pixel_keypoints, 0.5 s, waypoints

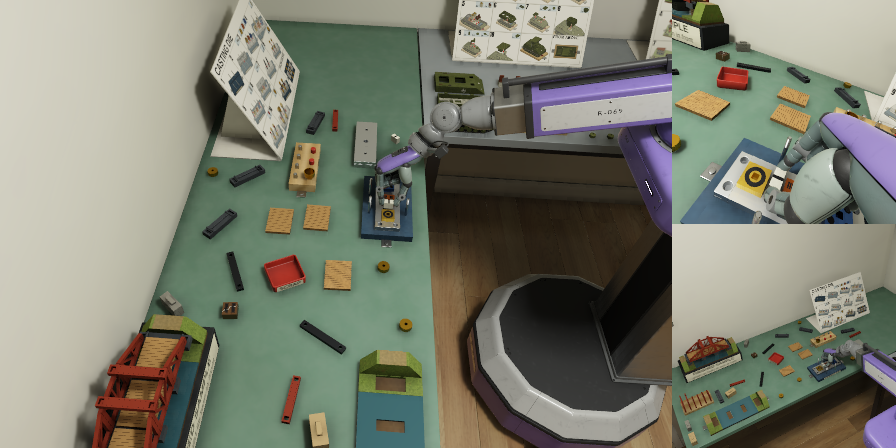R 125 -56 1278, -5 90 42, -100 -7 3, 2, tips 16 31 122, 16 64 122, 7 33 70, -8 28 64, -17 30 56. Base. Camera 975, 2 -66 -75

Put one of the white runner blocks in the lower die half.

R556390502554464502548463501t501509497i501491498m500500500r500500498l501500501 B501500500
